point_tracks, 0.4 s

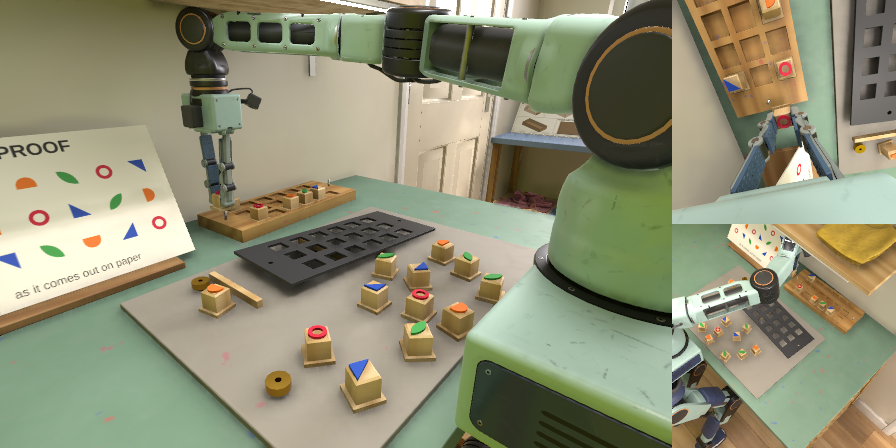R -220 -58 745, 0 94 35, 78 22 -59, 25. Base. Camera 301, 0 -93 -36
0: (213.1, 128.6, 0.702)
1: (213.1, 190.5, 0.758)
2: (227.3, 194.6, 0.732)
base: (0.000, 0.000, 0.000)

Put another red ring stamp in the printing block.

0: (213.2, 128.6, 0.702)
1: (214.9, 191.0, 0.755)
2: (225.6, 194.1, 0.735)
base: (-0.001, -0.016, 0.000)
